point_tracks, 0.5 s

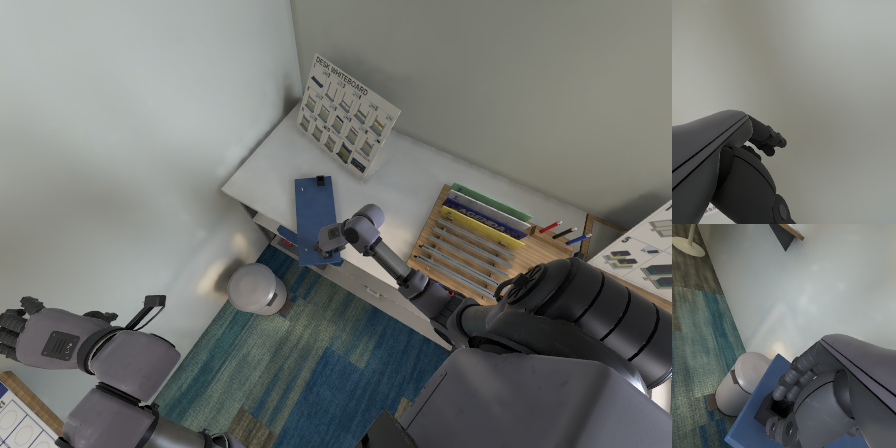R -17 93 845, -2 40 92, -99 13 -8, 23, tips 15 31 124, 22 64 125, 5 75 127, -11 40 65, -27 38 58. L -475 159 446, -66 5 75, 72 36 60, 96, tips 15 12 123, 26 -105 124, 5 -106 125, -16 -106 122, -40 -102 103. Base. Camera 869, 0 -40 -92
0: (330.2, 238.4, 0.735)
1: (336.3, 249.6, 0.846)
2: (323.8, 251.4, 0.843)
3: (0.015, 0.031, 0.124)
4: (0.022, 0.064, 0.125)
5: (0.005, 0.075, 0.127)
6: (-0.011, 0.040, 0.065)
7: (-0.027, 0.038, 0.058)
10: (57.0, 330.6, 0.355)
11: (110.2, 316.3, 0.480)
12: (21.9, 306.8, 0.411)
13: (0.015, 0.012, 0.123)
14: (0.026, -0.105, 0.124)
15: (0.005, -0.106, 0.125)
16: (-0.016, -0.106, 0.122)
17: (-0.040, -0.102, 0.103)
base: (0.000, 0.000, 0.000)

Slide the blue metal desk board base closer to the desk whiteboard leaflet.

0: (328.1, 237.7, 0.741)
1: (337.1, 248.5, 0.853)
2: (322.4, 250.1, 0.852)
3: (0.015, 0.023, 0.124)
4: (0.023, 0.073, 0.125)
5: (0.005, 0.063, 0.123)
6: (-0.012, 0.040, 0.066)
7: (-0.027, 0.037, 0.059)
10: (57.6, 330.3, 0.355)
11: (110.7, 316.1, 0.481)
12: (22.6, 306.6, 0.411)
